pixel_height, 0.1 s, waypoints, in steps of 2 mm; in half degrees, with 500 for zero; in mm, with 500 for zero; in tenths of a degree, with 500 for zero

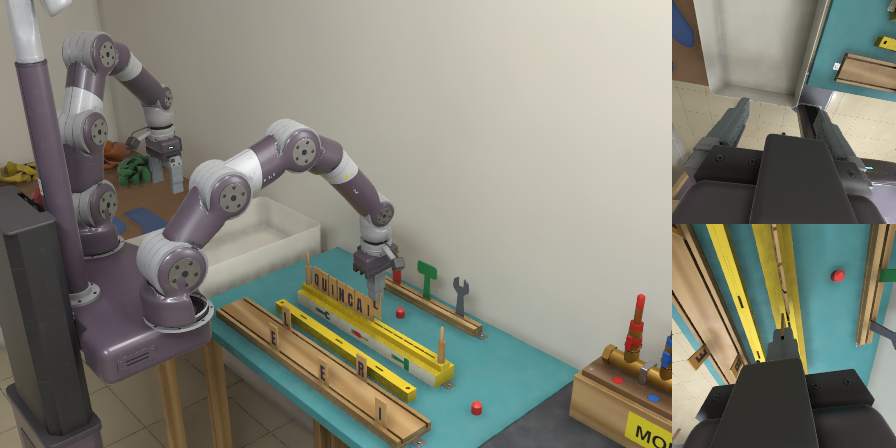R 70 876 1493, 0 99 11, 76 -7 64, 3. L -450 710 1792, 0 100 0, 64 0 -77, 94. Base. Camera 1860, -1 42 91, 100 2 0

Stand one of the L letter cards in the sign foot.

R378298483501500499497 L166182575500500500500 B500499500
